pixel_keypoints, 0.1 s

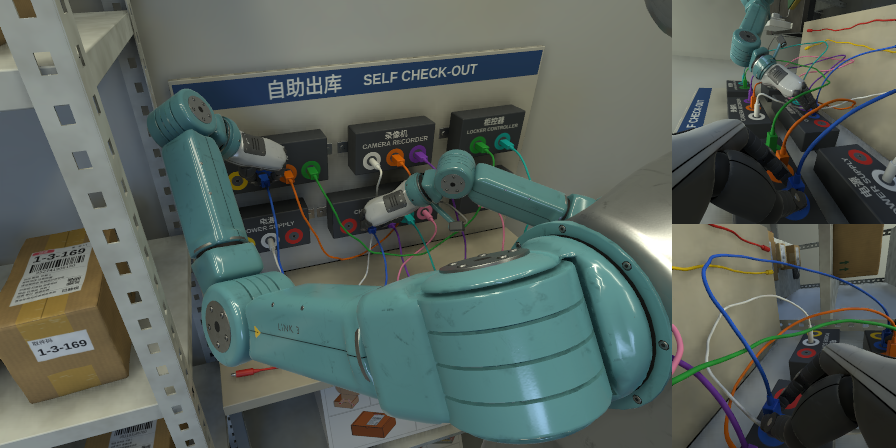R 77 2 895, -20 29 94, -95 19 -26, 1, tips 19 36 123, 16 60 125, 7 45 63. L -132 -83 769, -15 29 95, -97 16 -20, 1, tips 18 -36 124, 16 -60 126, 7 -45 63. Base. Camera 625, -2 -84 -54

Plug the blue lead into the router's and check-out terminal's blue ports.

R551469520537494517531497519t501532484i507467483m500500500 L424384517421429515429428513t502465482i507538479m500500500 B500500500
